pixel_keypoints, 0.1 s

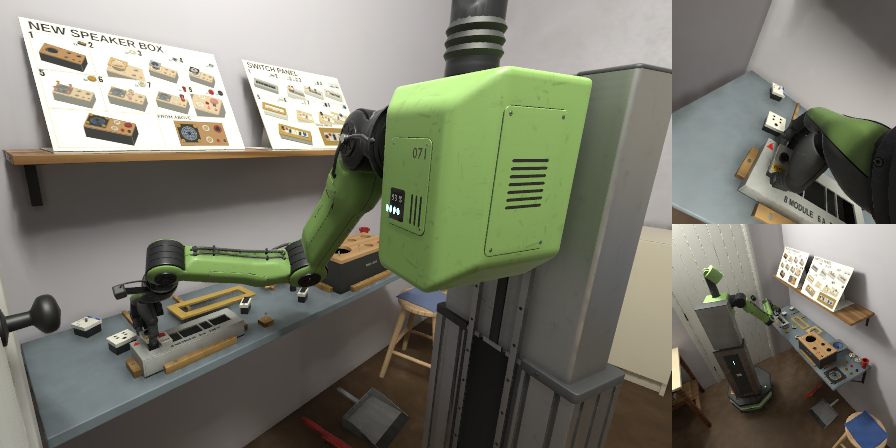R -413 241 757, -4 97 25, -72 -20 67, 40, tips 15 20 124, 24 75 125, 7 75 125, -10 41 57. Base. Camera 1271, 3 -97 -25

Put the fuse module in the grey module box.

R306578496316659502308647489t502527493i499485497m499486496r500501499 B500500500
